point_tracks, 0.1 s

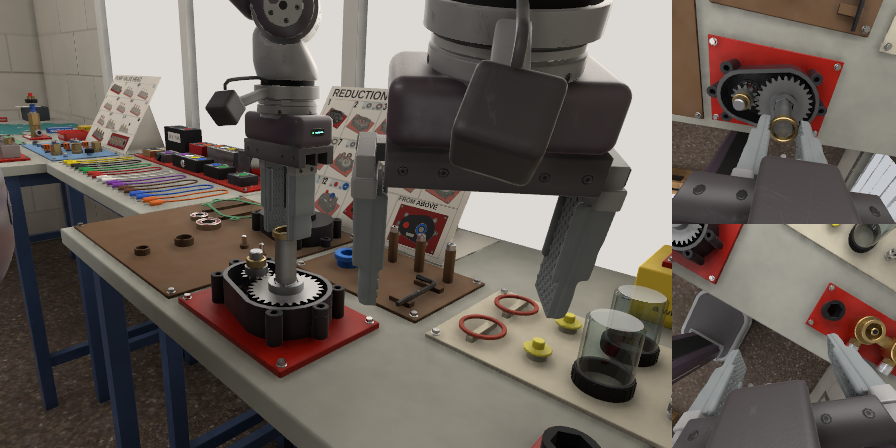R 72 33 273, 0 82 57, 99 6 -9, 94. L -56 0 537, -3 95 30, 70 24 -68, 32. Base. Camera 1168, 3 -95 -30
0: (499.3, 71.1, 0.204)
1: (360.6, 273.0, 0.278)
2: (561.1, 286.2, 0.268)
10: (286.6, 114.9, 0.501)
11: (300.9, 228.2, 0.519)
12: (272.4, 217.6, 0.554)
base: (0.000, 0.000, 0.000)

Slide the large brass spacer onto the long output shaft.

0: (499.2, 71.2, 0.205)
1: (360.5, 273.0, 0.278)
2: (561.0, 286.2, 0.268)
10: (286.0, 120.5, 0.502)
11: (291.5, 229.8, 0.531)
12: (280.5, 225.6, 0.545)
